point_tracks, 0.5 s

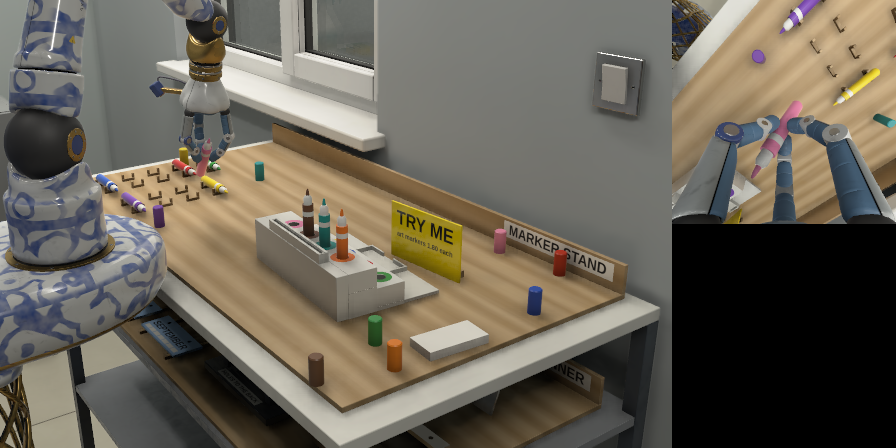R -250 -134 1615, -10 89 45, 60 -31 74, 13, tips 0 -14 147, 9 7 145, -15 9 146. Base. Camera 612, -2 -93 -37
0: (204.0, 91.3, 1.561)
1: (196.0, 154.4, 1.603)
2: (208.5, 150.0, 1.627)
3: (0.000, -0.014, 0.147)
4: (0.009, 0.007, 0.145)
5: (-0.015, 0.009, 0.146)
base: (0.000, 0.000, 0.000)

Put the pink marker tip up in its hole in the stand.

0: (237.1, 83.6, 1.489)
1: (235.7, 152.8, 1.505)
2: (244.2, 151.7, 1.520)
3: (-0.001, -0.001, 0.140)
4: (0.007, 0.004, 0.144)
5: (-0.005, -0.003, 0.140)
